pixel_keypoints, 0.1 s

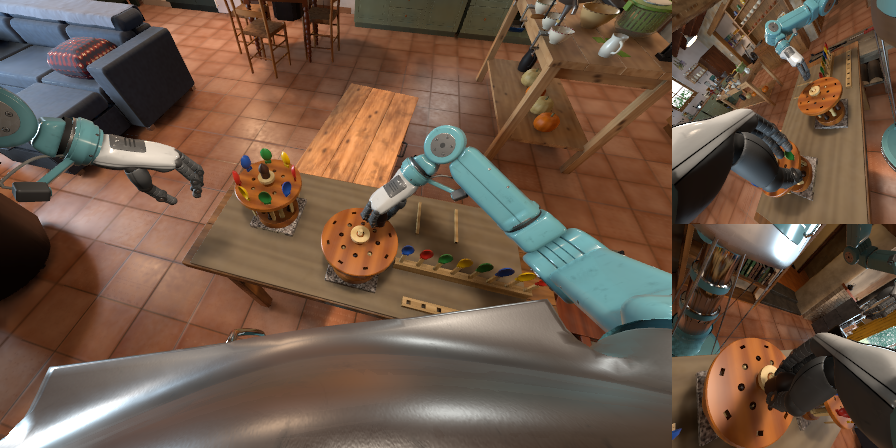R 109 -11 584, -3 45 89, -92 34 -20, 19, tips 15 27 124, 21 62 125, 4 59 125. L -296 -57 453, 0 52 85, -86 43 -26, 28, tips 15 -25 125, 22 -68 126, 4 -68 125. Base. Camera 781, 0 -52 -85

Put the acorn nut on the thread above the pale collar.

R538458512532495509525501512t501516496i499489496m501496498 L303379500332463498361446501t500501500i500501500m500500500
